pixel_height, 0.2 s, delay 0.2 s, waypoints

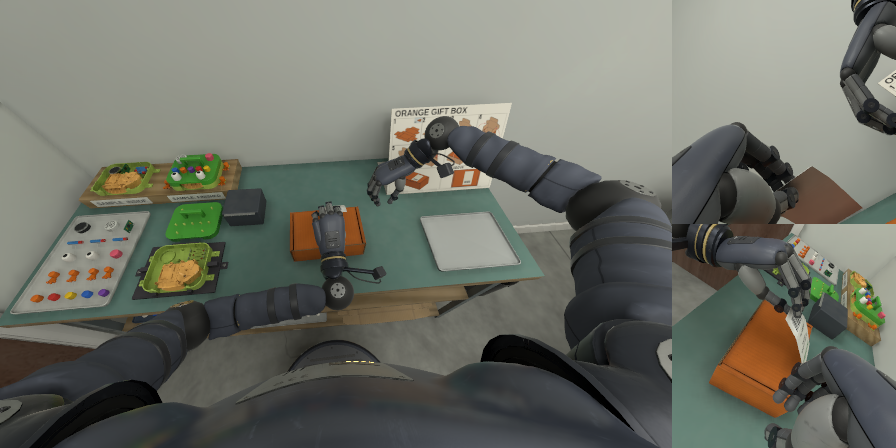R 141 504 423, 1 100 -9, -100 0 -7, 20, tips 15 29 124, 21 65 126, 4 64 125, -12 65 122, -27 67 109. L -8 494 373, -11 47 88, 5 88 -46, 0, tips 15 -42 123, 21 -53 125, 4 -53 125, -12 -49 121, -28 -50 110. Base. Head -6 56. Camera 669, 0 83 56, 100 0 0

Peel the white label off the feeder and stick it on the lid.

R382200165500500500499t500501499i500500500m500500500r500500500l500500500 L331216149t501490496i499508497m500504498r500501499l500499500 B500500500 E498499
